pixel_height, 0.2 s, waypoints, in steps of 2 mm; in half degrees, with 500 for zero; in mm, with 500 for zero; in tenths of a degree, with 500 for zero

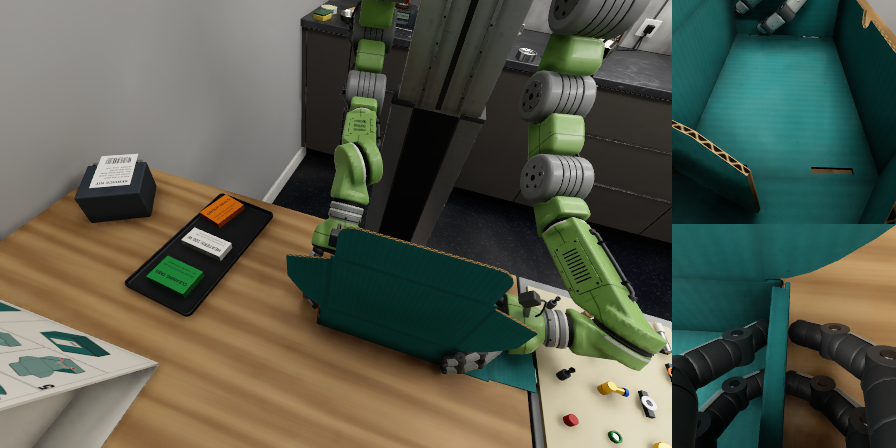R 22 512 287, -18 71 -68, -97 -3 23, 8, tips 18 -13 146, 18 11 144, -18 5 141, -18 -14 144. L 244 514 268, -90 35 27, 28 0 96, 126, tips 19 81 141, 18 -90 136, -18 -86 139, -18 80 142. Base. Camera 1427, 6 73 68, 100 -9 0

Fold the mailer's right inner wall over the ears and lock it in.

R322301455490502498497t501503499i500500500m500473479r500530484 L444315456500501500500t500502499i500500500m500500499r500501499 B500500500
